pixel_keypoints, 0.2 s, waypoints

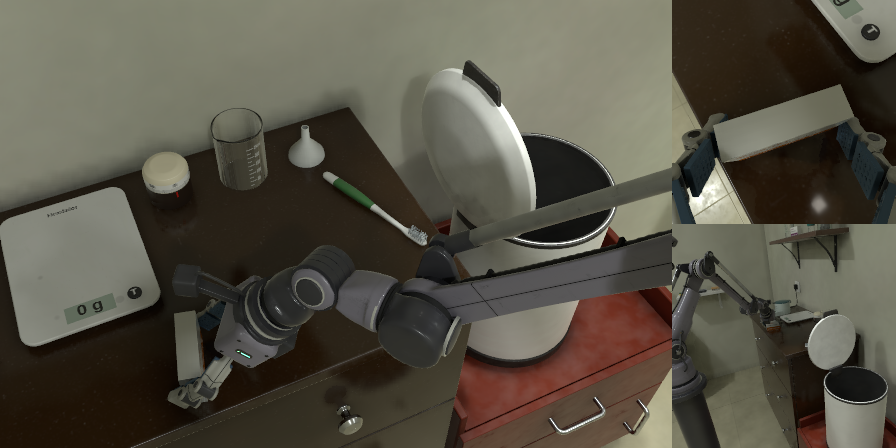R -163 153 849, -64 43 64, 15 -74 65, 90. Camera 1187, -1 -66 -75

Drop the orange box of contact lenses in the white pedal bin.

R416644501344757505369645497
